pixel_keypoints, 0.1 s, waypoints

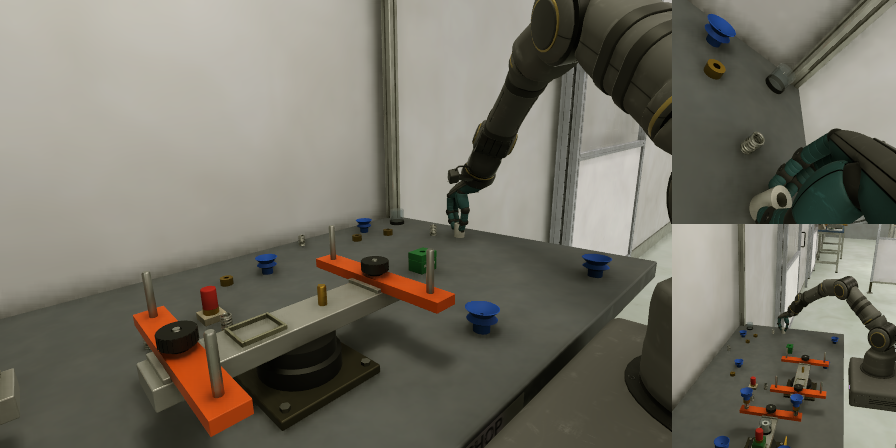R 272 3 857, 5 97 23, -18 -22 96, 15, tips 13 24 104, 17 51 105, 3 53 105. Base. Camera 247, -6 -97 -23

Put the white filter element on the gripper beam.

R621399492623482500619480484t500507498i500495499m500498499 B500500500
